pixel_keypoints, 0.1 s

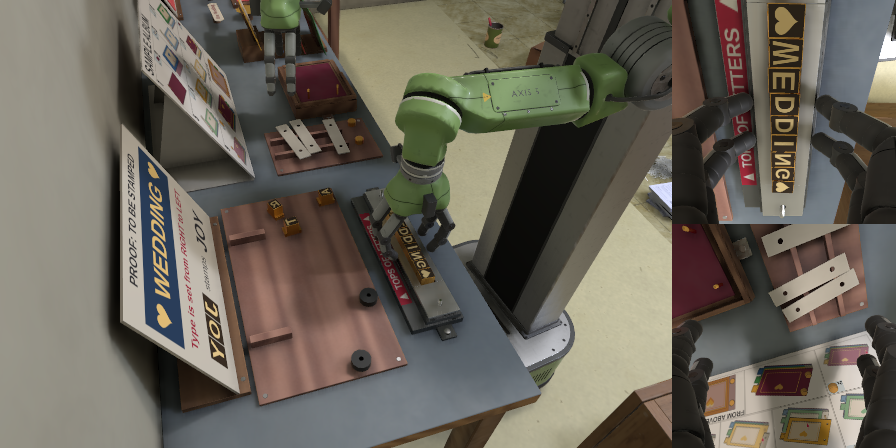R -99 -302 955, -1 69 73, -2 73 -69, 126, tips 18 -74 147, 18 74 147, -18 74 147, -18 -74 147. L 119 28 809, -1 69 73, 96 -20 20, 50, tips 18 33 147, 18 -33 146, -18 -33 146, -18 33 147. Base. Camera 633, 1 -69 -72

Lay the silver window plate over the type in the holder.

R444173500 L580426474592505476549519474t500504500i500497500m500496500r500504500 B500500500
